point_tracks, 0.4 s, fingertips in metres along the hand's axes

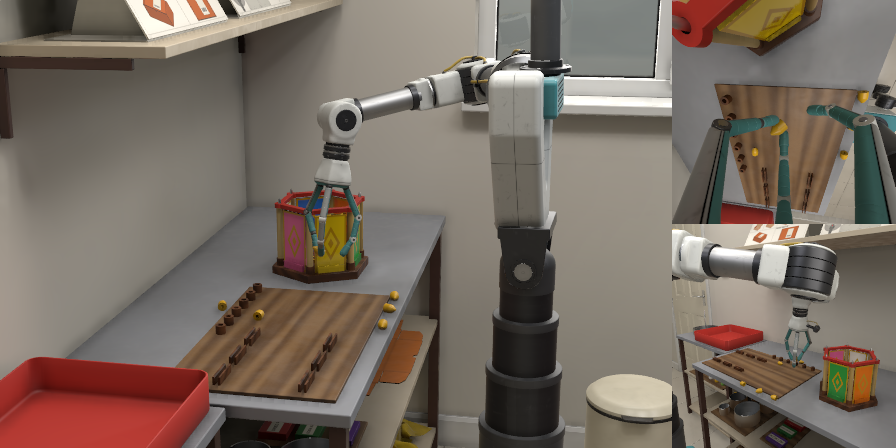R -28 56 2332, -14 98 12, 75 18 -64, 39, tips 0 -16 199, 40 23 200, -14 8 201. Base. Camera 793, -1 -96 -27
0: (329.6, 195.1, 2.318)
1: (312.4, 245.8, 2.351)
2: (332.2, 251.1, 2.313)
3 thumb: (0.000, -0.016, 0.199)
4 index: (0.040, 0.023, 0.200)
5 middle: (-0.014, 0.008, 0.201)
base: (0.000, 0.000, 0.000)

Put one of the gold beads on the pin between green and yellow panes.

0: (381.0, 173.9, 2.390)
1: (345.9, 214.5, 2.391)
2: (360.5, 222.3, 2.366)
3 thumb: (0.000, -0.012, 0.198)
4 index: (0.041, 0.023, 0.199)
5 middle: (-0.010, 0.003, 0.199)
